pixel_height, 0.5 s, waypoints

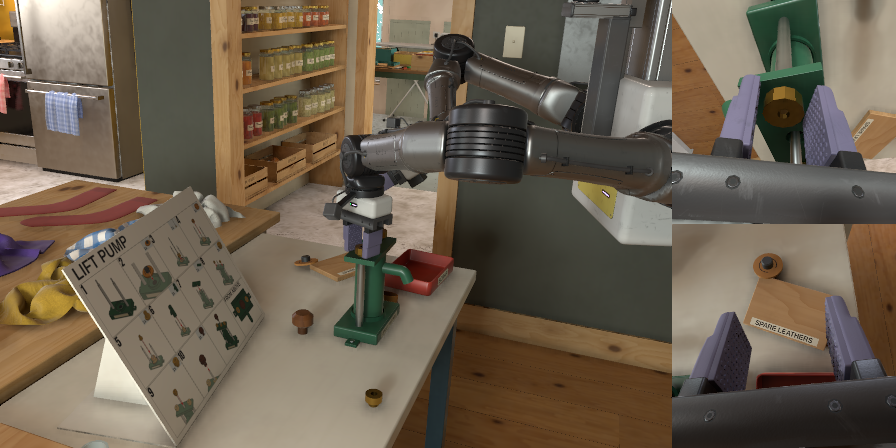R 117 404 1435, -73 62 29, 37 0 93, 57. L 60 439 1115, 0 100 0, -70 0 71, 35. Base. Camera 617, 1 33 94, 100 -3 0

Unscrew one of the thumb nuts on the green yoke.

R381181212 L361245178500636500500 B500500500
